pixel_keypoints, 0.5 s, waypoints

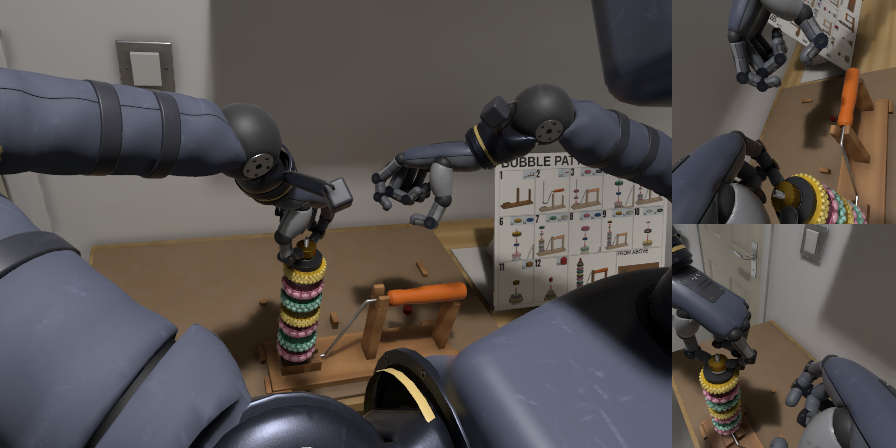R 85 -6 687, -40 89 22, -75 -45 48, 18, tips 17 23 107, 17 70 108, 6 43 74, -10 41 65, -21 39 60. L -44 38 666, -12 81 58, -54 44 -72, 11, tips 18 -29 107, 18 -64 108, 6 -45 63, -10 -42 56, -22 -41 51. Base. Camera 670, 11 -81 -58

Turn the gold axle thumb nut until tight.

R598371499573502498547481501m500500500r500500500l500500500 L476427503461543515475542489t500488494i502512494m500500500r500499499l501501500 B500500500
